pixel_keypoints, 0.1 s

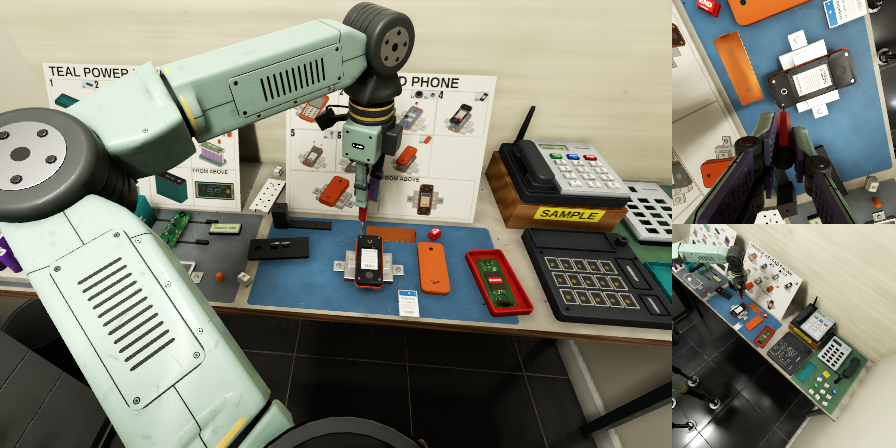R 49 -52 573, 0 70 71, -43 64 -63, 13. Base. Head 4 45. Camera 1319, 0 -70 -71

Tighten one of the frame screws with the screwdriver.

R532363503529449497527461509 B500500500
